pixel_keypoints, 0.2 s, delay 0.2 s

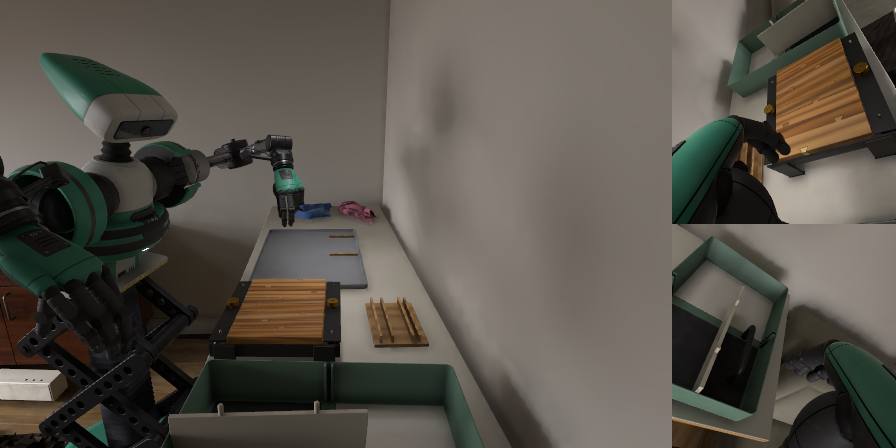R -298 129 481, -1 95 30, 98 7 -18, 96, tips 15 -12 123, 21 106 124, 4 106 125, -13 107 122, -28 104 102. L -146 -18 1146, 0 96 30, -33 -28 90, 70, tips 15 -4 124, 24 -89 125, 7 -89 125, -10 -41 66, -21 -39 60. Base. Camera 566, 0 -95 -30

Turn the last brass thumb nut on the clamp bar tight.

done
